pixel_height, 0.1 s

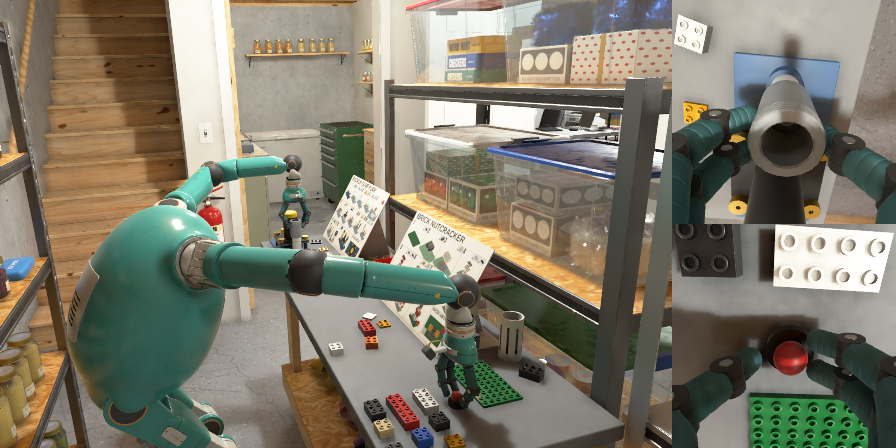R 233 655 956, 0 100 1, -38 -1 92, 30, tips 0 -24 146, 12 23 147, -12 23 146. L -174 543 1923, 0 100 0, -94 0 -33, 33, tips 0 28 145, 12 -24 147, -12 -19 146. Base. Camera 683, -1 27 96, 100 3 0

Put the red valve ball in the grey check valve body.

R456394028500500500498t500503500i500497500m500498500 L295223139500500500485t500484495i500517494m500508497 B500500500
